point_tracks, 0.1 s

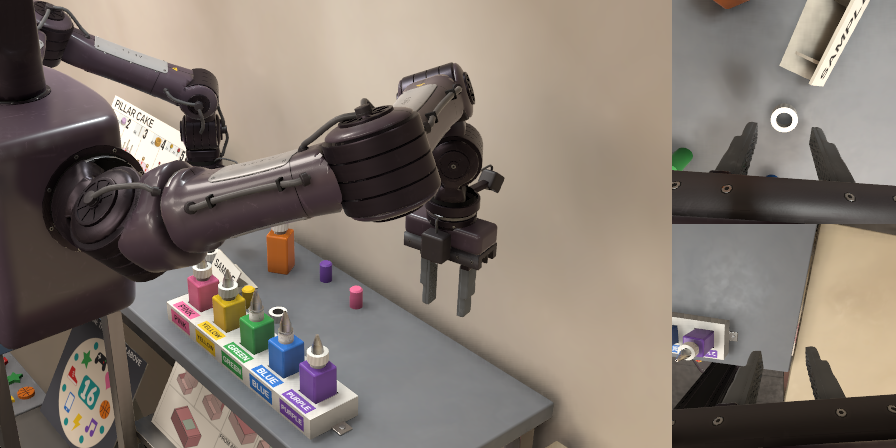R 146 100 1271, 0 89 46, 79 28 -54, 42. L -244 14 1852, 0 89 46, -66 34 -66, 52. Base. Camera 920, 0 -89 -46
0: (450.4, 217.3, 1.216)
1: (425.8, 291.0, 1.287)
2: (466.1, 306.0, 1.254)
10: (204.3, 173.2, 1.797)
11: (194.0, 236.7, 1.828)
12: (222.0, 223.7, 1.876)
base: (0.000, 0.000, 0.000)

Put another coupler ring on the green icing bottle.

0: (450.4, 217.3, 1.215)
1: (425.7, 291.0, 1.287)
2: (466.0, 306.1, 1.254)
10: (204.2, 175.8, 1.799)
11: (193.9, 239.1, 1.830)
12: (221.9, 226.0, 1.878)
